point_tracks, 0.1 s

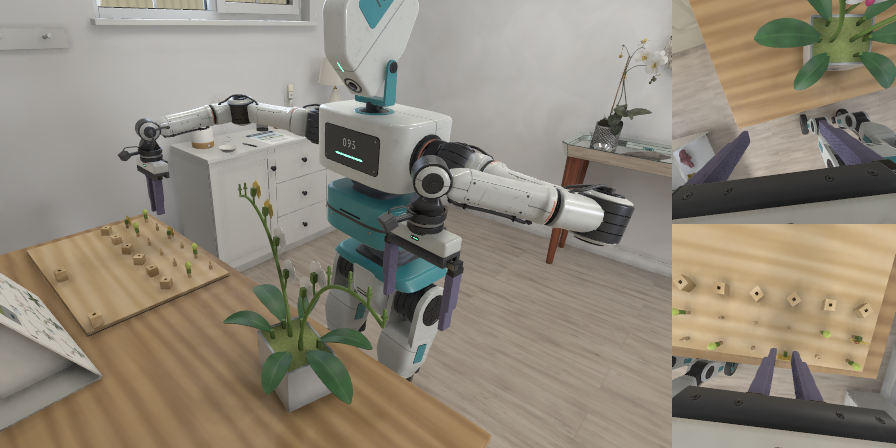R -582 -49 1414, -5 91 41, -71 -32 63, 28. L 152 154 832, -2 90 43, -63 -35 69, 128. Base. Camera 713, 2 -90 -43
0: (152.3, 172.8, 1.365)
1: (160.2, 210.2, 1.399)
2: (153.7, 205.9, 1.429)
10: (420.9, 248.6, 0.780)
11: (386.8, 286.0, 0.884)
12: (445.3, 322.9, 0.781)
base: (0.000, 0.000, 0.000)

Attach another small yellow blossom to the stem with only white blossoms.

0: (153.5, 177.9, 1.381)
1: (161.0, 214.9, 1.414)
2: (154.5, 210.5, 1.444)
10: (421.0, 248.7, 0.780)
11: (386.8, 286.1, 0.883)
12: (445.4, 323.0, 0.781)
